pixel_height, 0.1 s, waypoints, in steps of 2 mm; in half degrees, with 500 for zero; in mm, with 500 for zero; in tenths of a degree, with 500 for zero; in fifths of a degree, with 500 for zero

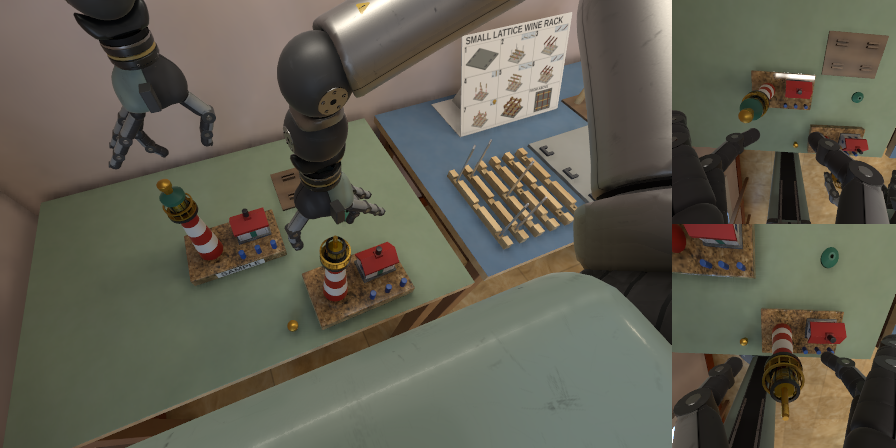R -17 482 297, 3 100 1, 87 -3 49, 91, tips 0 -58 145, 23 102 130, 0 50 146, -23 103 129. L -260 366 398, -1 100 0, 93 1 36, 55, tips 0 37 145, 23 -102 129, 0 -36 147, -23 -103 129. Base. Head -21 57. Camera 1531, 0 84 54, 100 0 0

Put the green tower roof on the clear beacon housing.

R323225501500499499485t500507500i500500500m500489494r500499500 L182142582500500500501t500501500i500500500m500500500r500501501 B501500500
